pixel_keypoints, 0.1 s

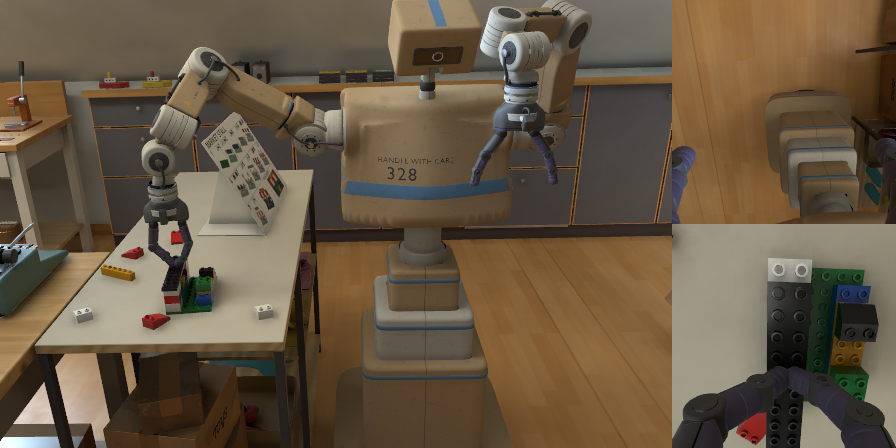R -357 82 1359, 3 93 38, 100 -6 8, 0, tips 0 -3 144, 0 7 146. L 341 -88 1186, 3 93 38, -100 2 4, 126, tips 0 75 146, 0 -74 147. Base. Camera 666, -3 -93 -38

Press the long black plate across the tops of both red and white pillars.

R330473498333549498342549498t500521488i500468479 L681337500638430500714429500 B500500500
